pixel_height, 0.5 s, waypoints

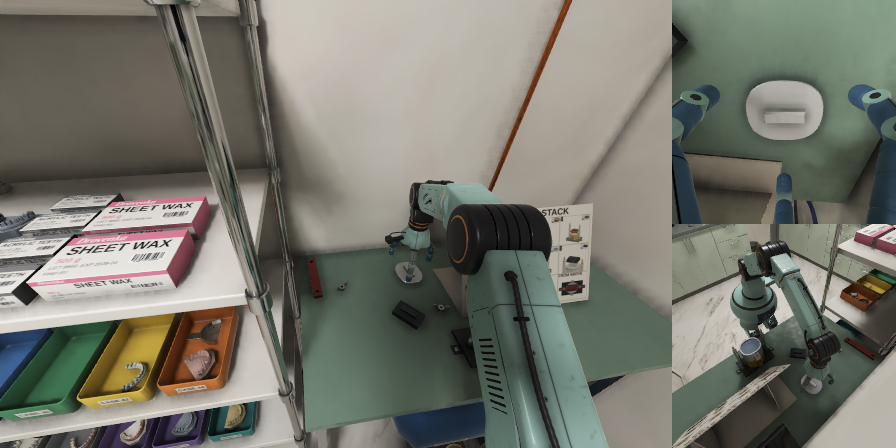R 245 602 597, 0 100 -1, 26 1 96, 126, tips 0 -71 147, 62 36 147, -61 36 147. Base. Camera 662, 0 60 80, 100 0 0

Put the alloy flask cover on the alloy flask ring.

R408266036500500500480t500512500i490494500m510494500 B500500500
